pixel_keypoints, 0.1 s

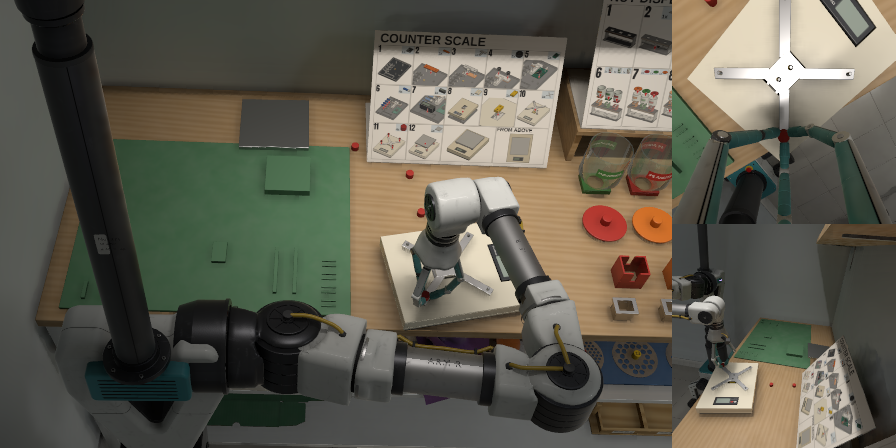R 175 138 1529, -5 59 80, 45 73 -51, 12, tips 0 -13 198, 11 6 198, -10 7 198. Base. Camera 2161, 5 -59 -81

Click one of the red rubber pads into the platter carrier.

R596557506585601503590613507t500514495i483489492m517488492 B500500500
